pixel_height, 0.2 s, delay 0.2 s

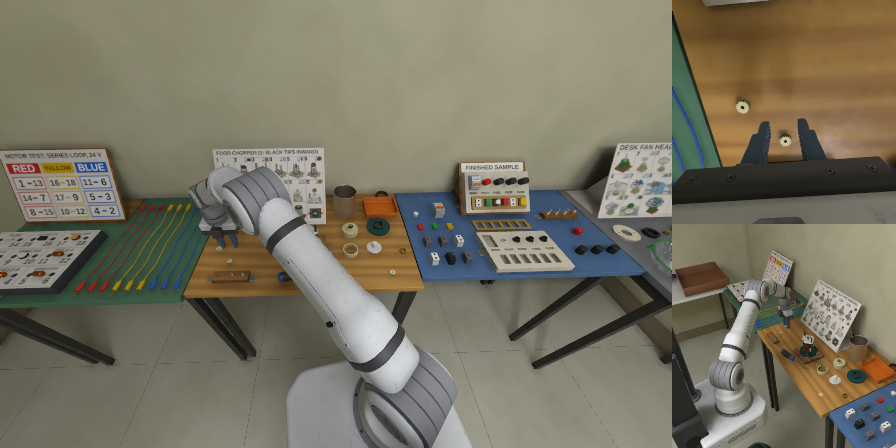R -379 658 554, 0 100 -1, 100 0 5, 33. Base. Camera 710, 0 71 71, 100 0 0

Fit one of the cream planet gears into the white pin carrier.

R228256026501488500500 B500500500
